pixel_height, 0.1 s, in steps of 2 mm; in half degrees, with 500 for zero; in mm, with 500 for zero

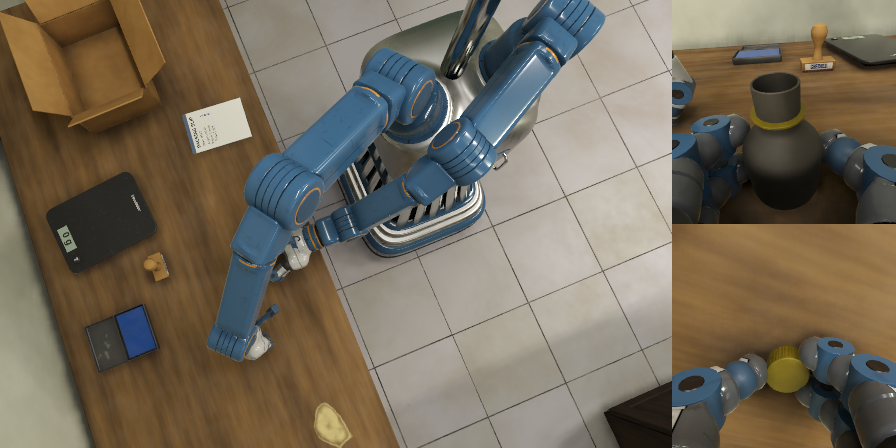R -186 1172 -40, 0 100 0, 61 -1 -79, 18, tips 0 -22 115, 16 19 117, -16 19 118. L -168 1164 129, -92 20 -33, -34 0 94, 42, tips 0 33 115, 16 -32 117, -16 -33 117. Camera 1955, 0 98 18, 100 0 0

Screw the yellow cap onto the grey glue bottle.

R250333398500500500486t500507497i500495498m500494497 L260257395500500500485t500493498i500505499m500506498
